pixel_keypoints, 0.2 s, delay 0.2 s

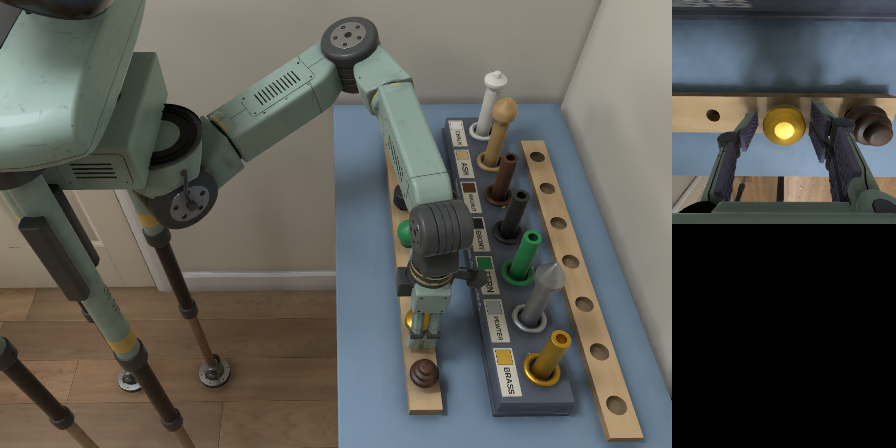R 137 159 965, 0 62 78, 2 78 -62, 61. Base. Camera 901, 0 -62 -78

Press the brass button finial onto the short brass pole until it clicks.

R591582499580621490583663509 B500500500
